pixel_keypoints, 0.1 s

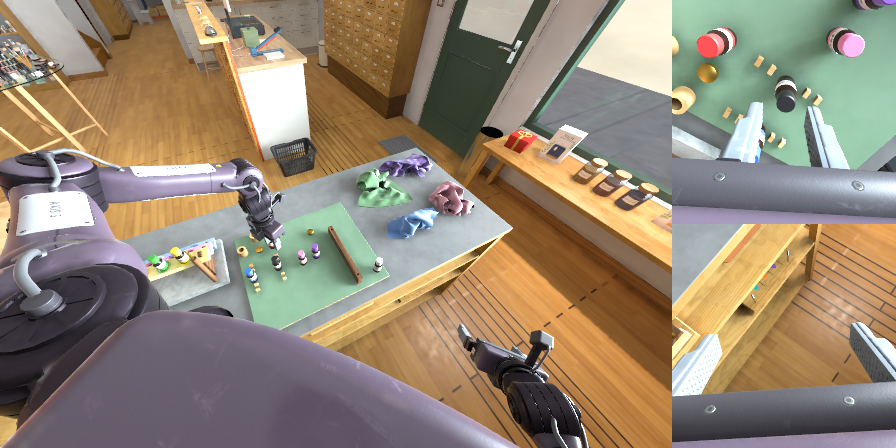R 368 284 543, 26 0 96, 91 32 -25, 110. L -213 64 756, 0 61 80, 82 45 -35, 36. Base. Camera 797, 0 -61 -79

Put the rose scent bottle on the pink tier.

R674720500 L443498516456536515444524514 B500500500
